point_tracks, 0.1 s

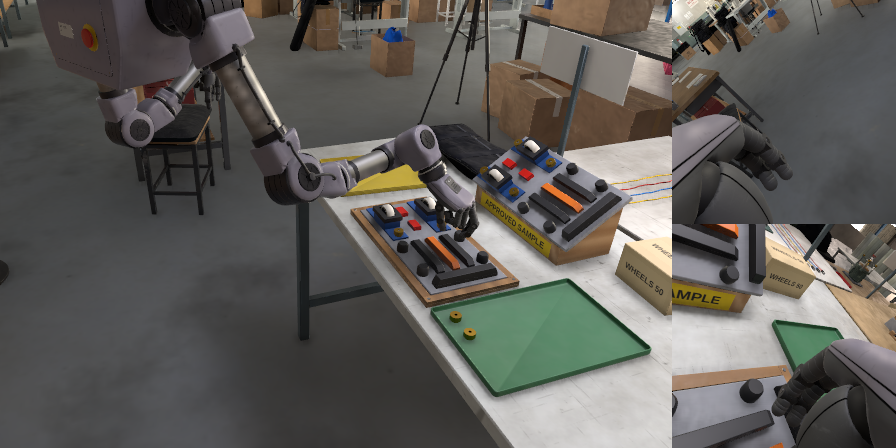R 274 11 1321, -2 86 51, 89 25 -39, 33, tips 15 23 124, 23 71 125, 5 71 125, -11 40 66, -27 38 59. L -377 -376 1728, -2 87 50, -5 50 -87, 60, tips 15 -9 124, 24 -84 125, 5 -84 125, -11 -40 66, -27 -38 60. Base. Camera 773, 2 -86 -50
0: (459.3, 181.6, 1.260)
1: (441.6, 225.0, 1.331)
2: (463.7, 230.8, 1.310)
3: (0.015, 0.023, 0.124)
4: (0.023, 0.071, 0.125)
5: (0.005, 0.071, 0.125)
6: (-0.011, 0.040, 0.066)
7: (-0.027, 0.038, 0.059)
10: (207.6, 59.8, 1.668)
11: (208.0, 103.8, 1.693)
12: (214.2, 95.6, 1.762)
13: (0.015, -0.009, 0.124)
14: (0.024, -0.084, 0.125)
15: (0.005, -0.084, 0.125)
16: (-0.011, -0.040, 0.066)
17: (-0.027, -0.038, 0.060)
base: (0.000, 0.000, 0.000)

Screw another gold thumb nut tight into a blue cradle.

0: (463.5, 190.5, 1.216)
1: (445.4, 234.7, 1.288)
2: (467.5, 241.7, 1.264)
4: (0.022, 0.071, 0.125)
7: (-0.027, 0.037, 0.059)
10: (207.7, 59.9, 1.668)
11: (208.0, 103.8, 1.693)
12: (214.2, 95.6, 1.762)
15: (0.005, -0.085, 0.125)
16: (-0.011, -0.040, 0.065)
